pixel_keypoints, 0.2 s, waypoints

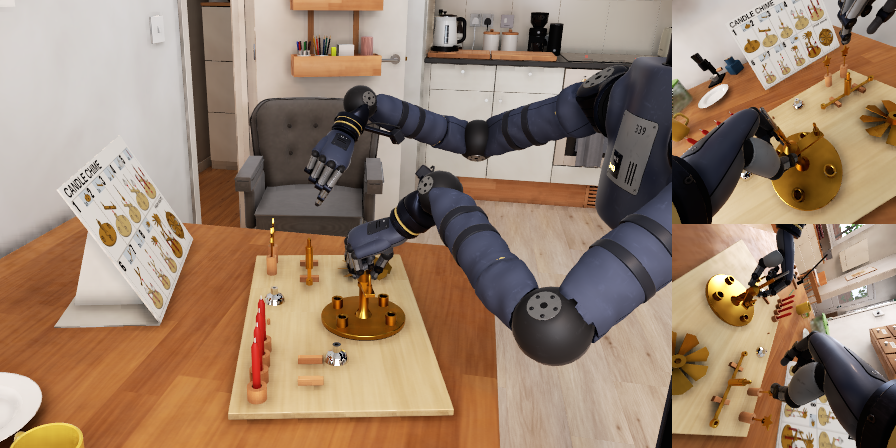R -31 -55 1317, -44 85 29, -10 27 -96, 19, tips 15 23 124, 16 70 125, 7 43 75, -10 40 66, -21 39 59. L 51 88 1152, -6 80 59, 99 10 -4, 7, tips 19 -31 124, 15 -61 125, 7 -44 64, -10 -42 57, -21 -40 52. Base. Camera 592, 1 -94 -35

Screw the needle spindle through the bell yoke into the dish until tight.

R510381501485454503483462498t500500500i500500500m500500500r500500500l500500500 L533491504534571503523570503t497469487i506531485m500499499r499499499l500500500 B500500500
